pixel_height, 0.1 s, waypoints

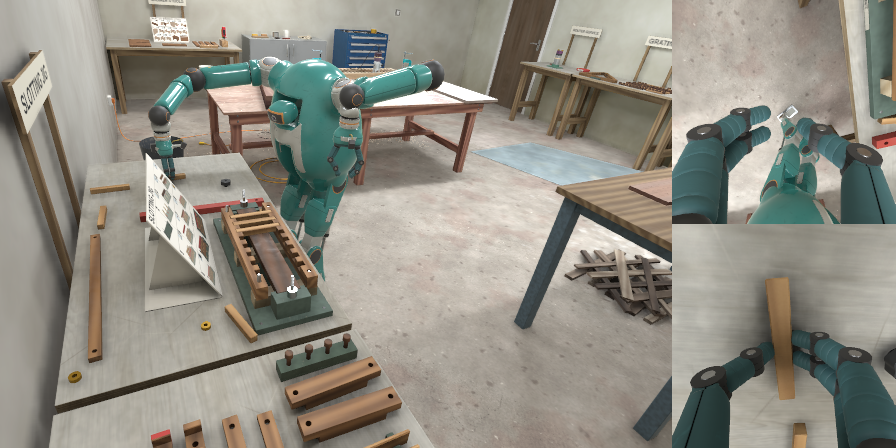R -608 696 1473, 2 100 -3, 51 -4 -86, 14, tips 0 -17 145, 12 14 147, -12 14 146. L 68 508 1198, 0 100 0, -100 0 -7, 25, tips 0 22 146, 12 -21 147, -12 -21 146. Base. Camera 721, 4 51 86, 100 -8 0

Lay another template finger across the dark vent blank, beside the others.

R169170049500500501486t500515494i500488495m500489495 L344171213500501500499t500499499i500500500m500500500 B500500500
